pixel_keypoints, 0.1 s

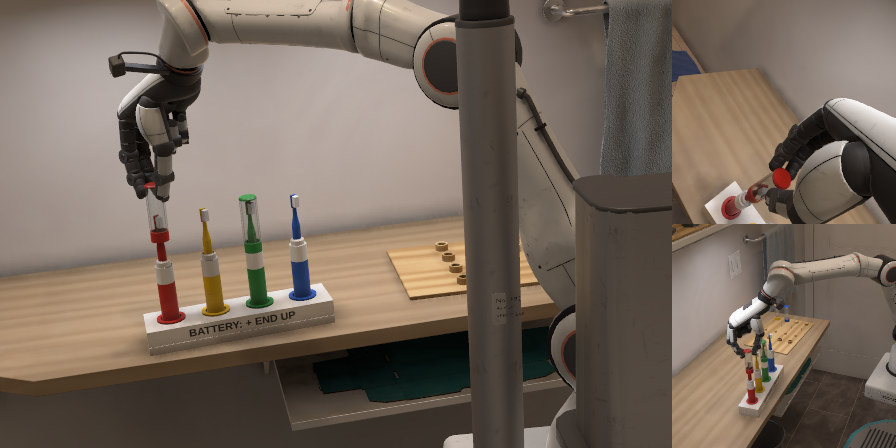R -277 -58 1452, 5 95 29, -61 -20 77, 19, tips 21 45 176, 34 86 178, 9 85 178, -15 61 80, -31 60 73. Camera 639, -8 -95 -31

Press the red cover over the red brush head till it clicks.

R312349505324466509317462502t502512497i498492497m500495497r500501500l501500500
